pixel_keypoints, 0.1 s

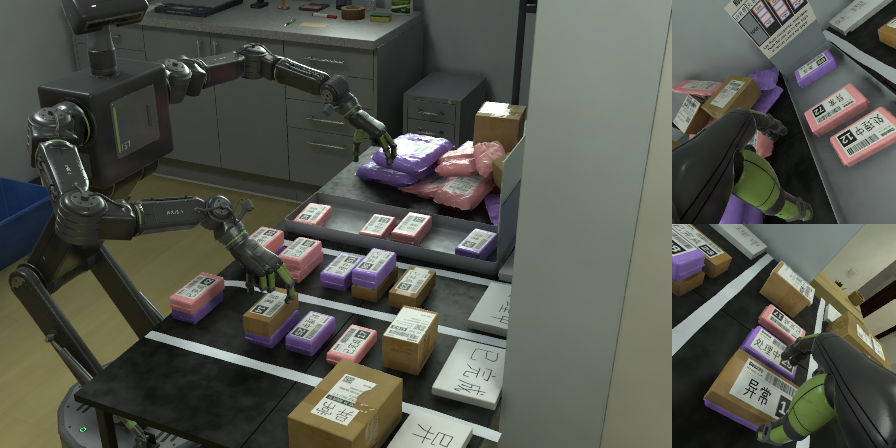R -149 156 1858, 8 90 42, 90 12 -43, 84, tips 15 -3 124, 23 96 125, 6 96 125, -10 40 66, -21 39 59. L 105 -185 2348, 9 90 43, -92 -9 38, 88, tips 15 5 125, 24 -98 126, 7 -98 125, -10 -40 66, -21 -39 59. Base. Camera 1073, -2 -89 -45

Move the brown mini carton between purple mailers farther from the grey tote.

R427535502416601501452610503t500499500i500500500m500500500r500500500l500500500 L533342500518400500554403500t500500500m500500500r500500500l500500500 B500500500
